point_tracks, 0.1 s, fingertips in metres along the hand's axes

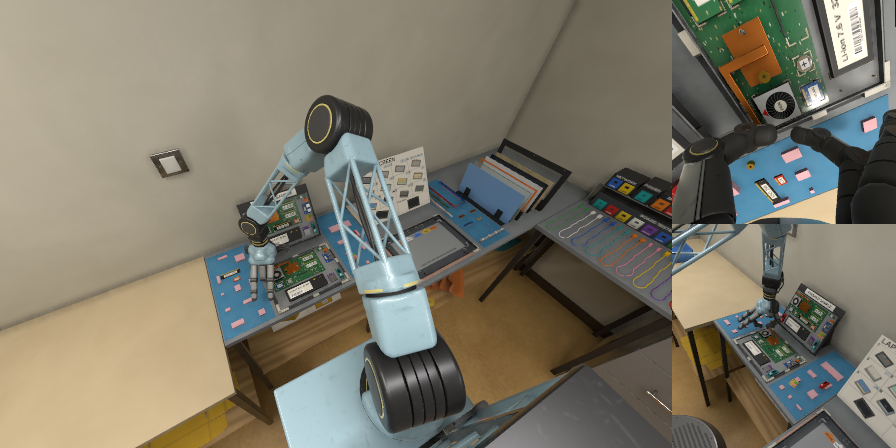R -274 200 1050, 0 76 65, 3 65 -76, 15, tips 0 -20 158, 30 124 157, 0 18 160, -30 124 157. Base. Camera 935, 0 -69 -72
0: (262.5, 251.7, 0.973)
1: (268.7, 268.6, 1.064)
2: (267.2, 275.4, 1.037)
3 thumb: (0.000, -0.020, 0.158)
4 index: (0.030, 0.124, 0.157)
5 middle: (0.000, 0.018, 0.160)
6 ring: (-0.030, 0.124, 0.157)
base: (0.000, 0.000, 0.000)

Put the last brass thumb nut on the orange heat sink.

0: (250.3, 251.7, 0.973)
1: (257.2, 268.4, 1.065)
2: (256.4, 275.2, 1.038)
